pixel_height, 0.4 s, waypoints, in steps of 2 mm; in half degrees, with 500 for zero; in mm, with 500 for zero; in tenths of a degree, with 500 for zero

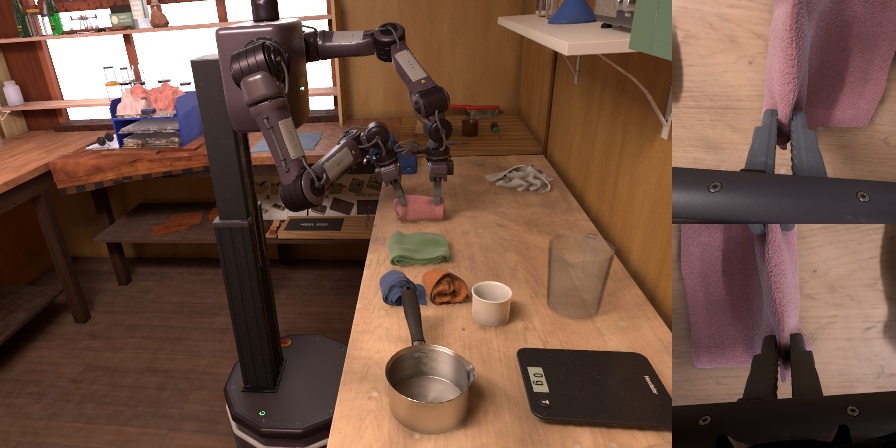R 155 560 1366, 31 95 -3, -11 1 -99, 9. L 254 560 1355, 0 100 0, 11 0 99, 10. Base. Camera 1514, -3 42 91, 100 7 0

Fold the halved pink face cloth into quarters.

R401209465500500504495 L437208465500500499495 B500500500
